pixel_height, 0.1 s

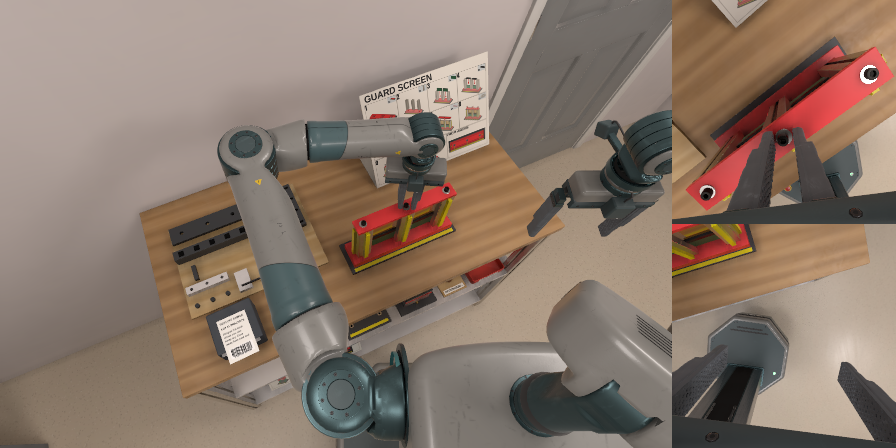R 435 706 352, 0 100 0, 100 0 -1, 128. L 155 872 514, 0 100 0, 100 0 -10, 22. Base. Camera 1084, -3 89 46, 100 3 0

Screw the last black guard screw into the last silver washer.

R568228378500500500500 L406202212500433500500 B500500500
